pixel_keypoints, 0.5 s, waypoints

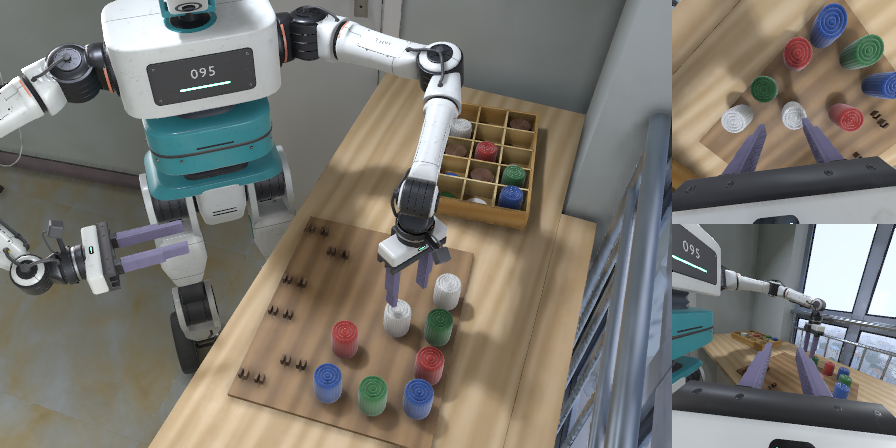R -290 25 1200, 94 -25 23, 34 69 -64, 44. L 142 132 1297, 1 68 73, -81 44 -40, 67. Base. Camera 1935, 0 -68 -73

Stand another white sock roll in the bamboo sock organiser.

R278544500 L566556498545630497579599498 B500500500
